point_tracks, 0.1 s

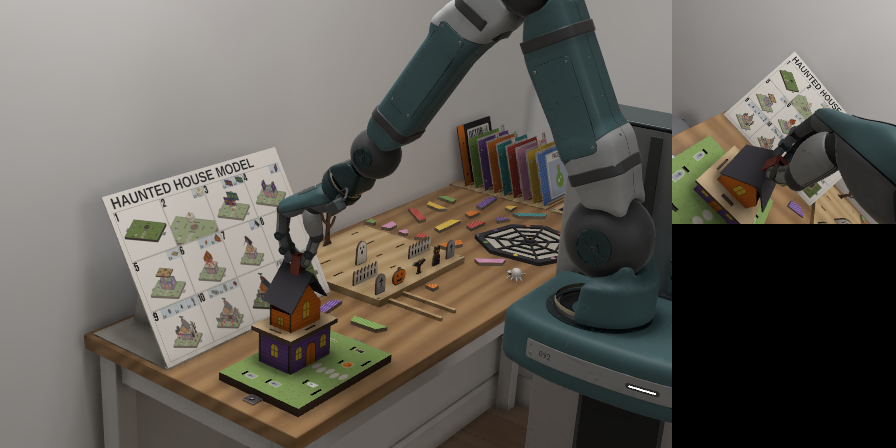R -63 51 1634, -9 90 43, -83 -31 46, 13, tips 15 30 125, 21 58 125, 4 57 126. Base. Camera 1620, 3 -94 -35
0: (301.8, 186.3, 1.582)
1: (304.1, 258.0, 1.626)
2: (287.5, 251.3, 1.641)
3: (0.015, 0.030, 0.125)
4: (0.021, 0.058, 0.125)
5: (0.004, 0.057, 0.126)
base: (0.000, 0.000, 0.000)

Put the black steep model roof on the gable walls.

0: (300.3, 187.0, 1.585)
1: (299.5, 257.3, 1.632)
2: (289.3, 253.2, 1.641)
3: (0.016, 0.045, 0.121)
4: (0.021, 0.050, 0.123)
5: (0.005, 0.050, 0.123)
